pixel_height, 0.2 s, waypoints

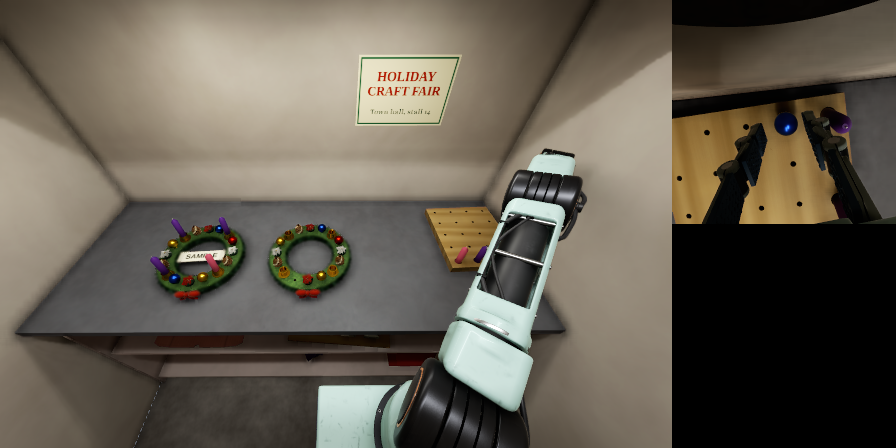R 617 629 573, 18 98 3, 16 0 -99, 46. Base. Camera 727, 0 72 70, 100 0 0

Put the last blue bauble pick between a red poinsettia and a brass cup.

R508239057500500500500 B500501500
